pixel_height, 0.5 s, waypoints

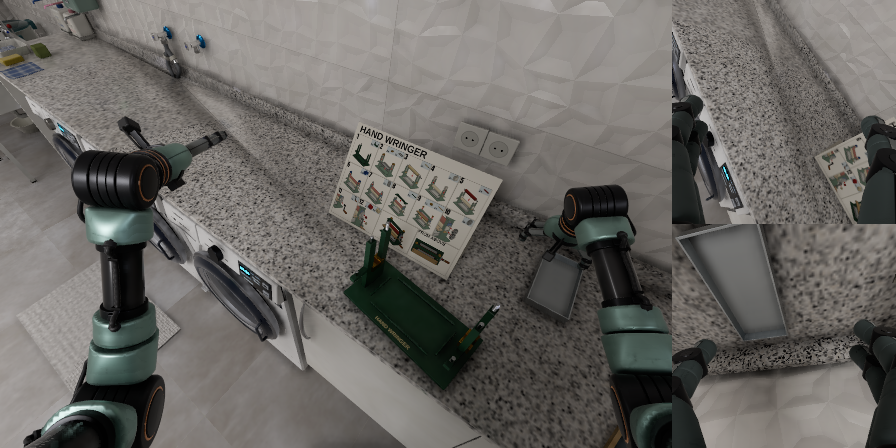R 519 602 447, 30 91 28, -70 1 71, 114, tips 0 -67 145, 12 65 146, -12 65 147. L -287 372 501, -7 49 87, 87 -40 29, 126, tips 0 75 145, 12 -74 147, -12 -74 147. Base. Head 0 49. Camera 757, 0 75 66, 100 0 0

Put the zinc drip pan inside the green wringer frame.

R563276058487484513501i500500500m500500500 L188155386500500500500 B500500500 E499500
